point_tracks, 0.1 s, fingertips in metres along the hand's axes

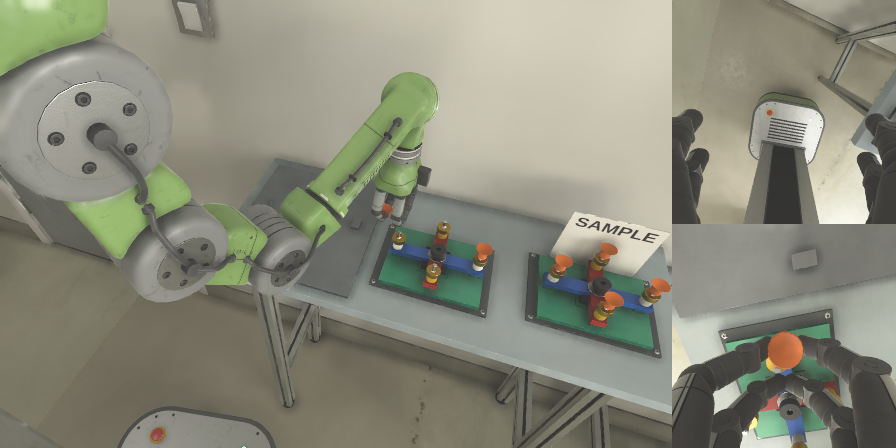R 111 -18 836, 0 66 75, 49 -65 58, 12, tips 18 -13 146, 18 15 146, -18 7 147, -18 -5 147. L -433 -107 842, 0 67 74, 100 -1 2, 126, tips 18 74 147, 18 -74 147, -18 -74 147, -18 74 147. Base. Camera 721, 0 -67 -74
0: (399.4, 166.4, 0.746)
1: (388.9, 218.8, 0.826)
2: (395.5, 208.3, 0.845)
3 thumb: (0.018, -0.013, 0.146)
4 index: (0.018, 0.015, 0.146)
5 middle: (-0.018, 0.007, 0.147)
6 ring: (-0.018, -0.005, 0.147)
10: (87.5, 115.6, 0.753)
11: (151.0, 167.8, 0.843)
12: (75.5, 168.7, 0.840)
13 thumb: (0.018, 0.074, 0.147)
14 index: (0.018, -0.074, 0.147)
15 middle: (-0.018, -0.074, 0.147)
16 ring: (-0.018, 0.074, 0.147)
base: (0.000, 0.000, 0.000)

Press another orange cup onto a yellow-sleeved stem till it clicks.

0: (423.8, 178.6, 0.710)
1: (411.7, 230.5, 0.793)
2: (415.8, 223.5, 0.805)
3 thumb: (0.018, -0.008, 0.144)
4 index: (0.018, 0.009, 0.144)
5 middle: (-0.018, -0.004, 0.143)
6 ring: (-0.018, 0.005, 0.143)
10: (87.4, 115.6, 0.753)
11: (150.9, 167.8, 0.843)
12: (75.5, 168.7, 0.840)
